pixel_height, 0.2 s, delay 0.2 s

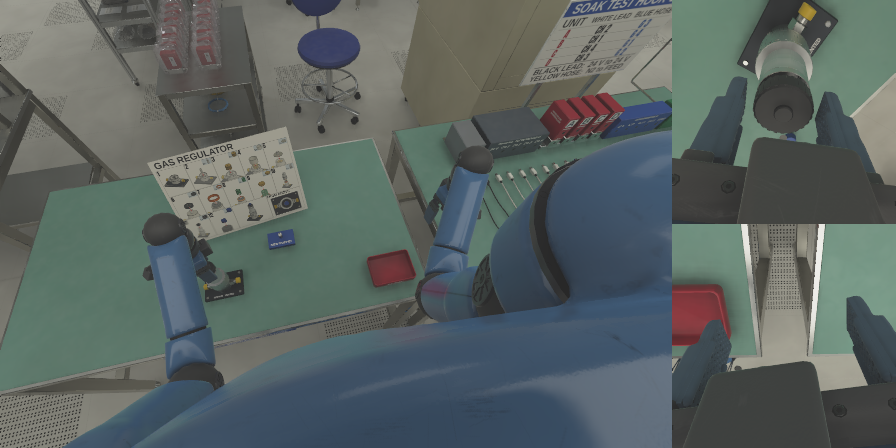R 321 739 453, 0 100 0, 92 0 39, 94. L -358 760 284, 0 100 0, 56 0 -83, 57. Base. Camera 916, 0 87 49, 100 0 0

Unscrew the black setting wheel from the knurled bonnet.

R442212177 L205268156500500500447 B500500500
